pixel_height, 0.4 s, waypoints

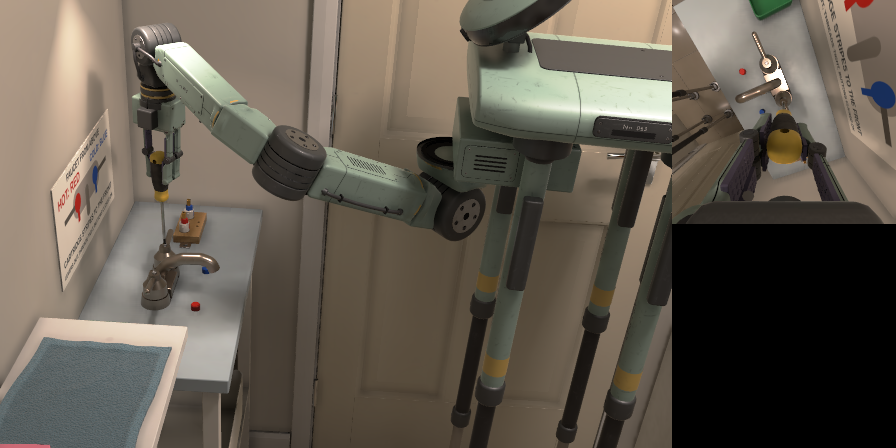R -288 718 1449, 0 100 0, -91 0 40, 31. Camera 954, 3 49 87, 100 -6 0

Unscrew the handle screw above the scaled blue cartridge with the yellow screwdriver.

R161170235500393500491
